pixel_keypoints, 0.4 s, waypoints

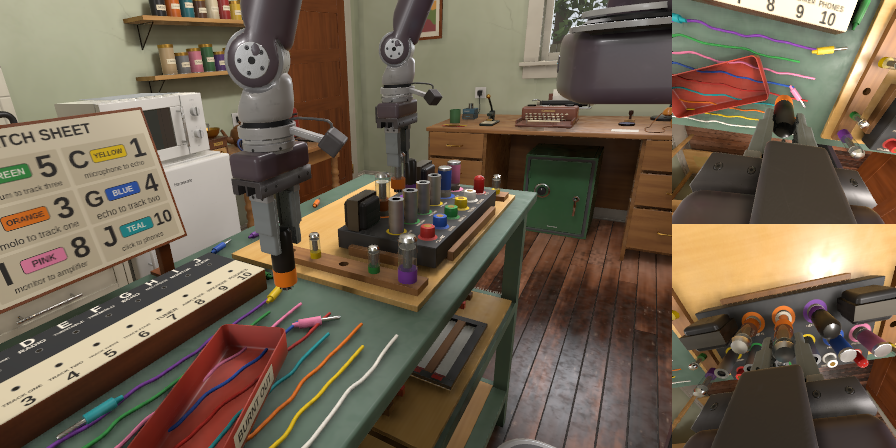R 136 -143 926, 6 93 36, 57 -33 75, 30. L -74 20 564, 6 93 37, 57 -34 75, 30. Base. Camera 372, -6 -93 -36

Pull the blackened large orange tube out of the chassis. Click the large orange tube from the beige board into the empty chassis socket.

R560317500556404504565399496 L402440412421575398410585436 B500500500
